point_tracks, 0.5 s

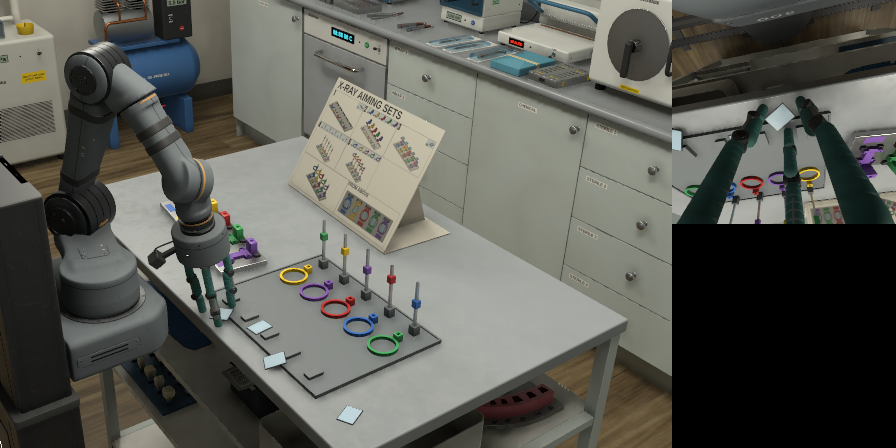R -232 165 1673, 9 81 58, -93 -14 34, 51. Base. Camera 951, 2 -88 -47
0: (204.7, 259.0, 1.604)
1: (232.0, 310.9, 1.661)
2: (199.8, 304.6, 1.686)
base: (0.000, 0.000, 0.000)

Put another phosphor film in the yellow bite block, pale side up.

0: (204.7, 259.1, 1.605)
1: (228.0, 310.2, 1.664)
2: (203.6, 305.4, 1.683)
